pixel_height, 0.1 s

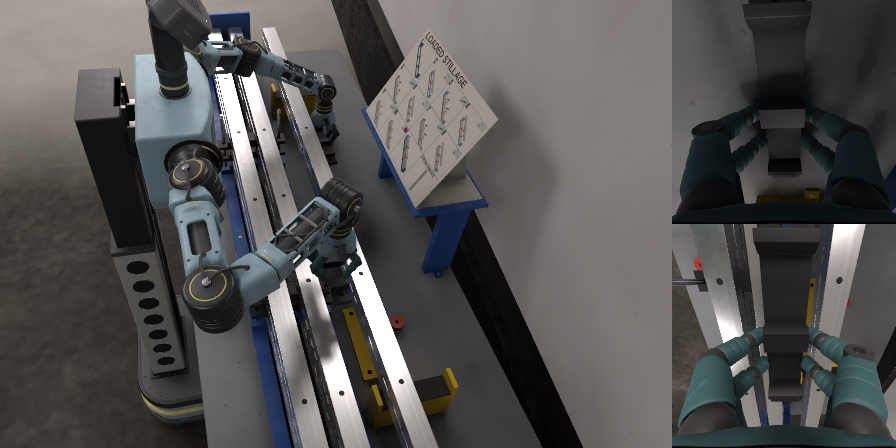R 69 961 742, 0 100 0, 96 0 27, 33, tips 19 -23 130, 19 26 131, -19 26 131, -19 -24 130. L 48 1252 1553, 0 100 0, -97 0 -26, 33, tips 19 23 130, 19 -26 130, -19 -25 130, -19 25 130. Base. Camera 1265, 6 74 67, 100 -8 0

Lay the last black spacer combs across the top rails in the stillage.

R332268305500500500485t500522492i500463482m500462482r500534484 L321133040500501500485t500476491i500534486m500535484r500470487 B500500500
